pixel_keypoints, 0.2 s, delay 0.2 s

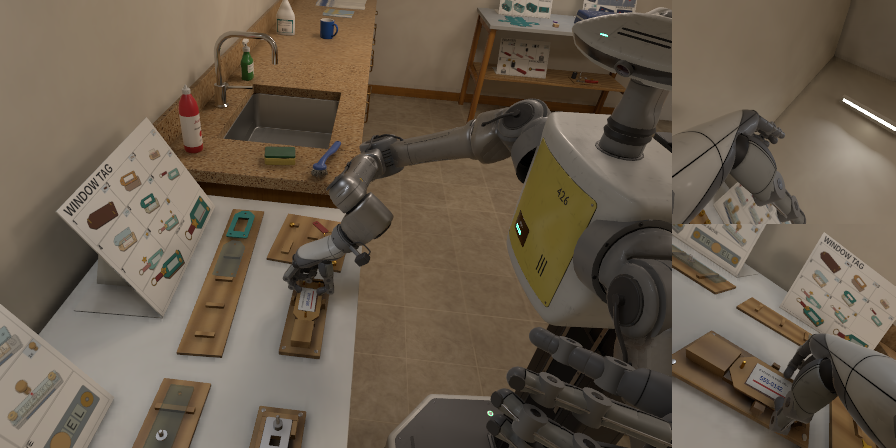R -60 153 1022, -10 84 53, -99 -14 3, 17, tips 16 27 122, 18 75 123, 7 47 81, -10 43 71. L 151 101 340, -79 -43 44, 53 -12 84, 104, tips 9 10 133, 25 -112 135, 7 -113 135, -11 -113 131. Base. Camera 765, 6 -80 -59

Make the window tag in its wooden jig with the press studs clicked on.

R476523487483592487463587488t500500500i500500500m500500500r499500500 L873855500 B500500500
